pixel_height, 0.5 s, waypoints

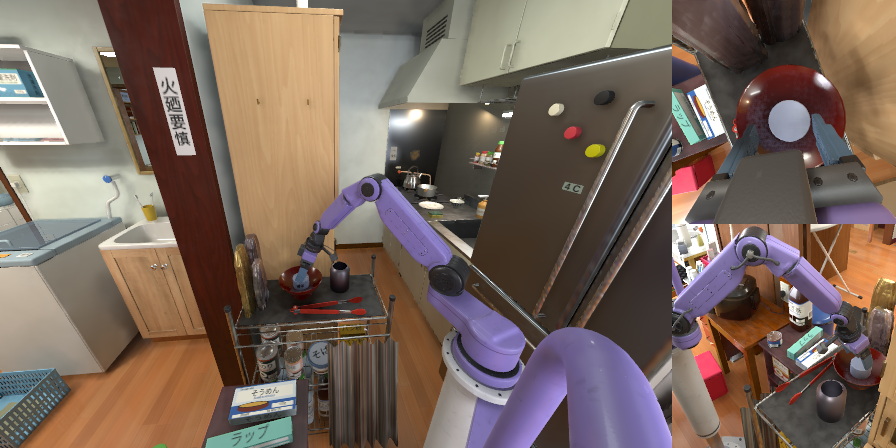R -134 539 738, -38 92 4, 10 0 99, 77. Camera 647, 0 41 91, 100 0 0

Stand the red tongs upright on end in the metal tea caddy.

R317284109499483463476
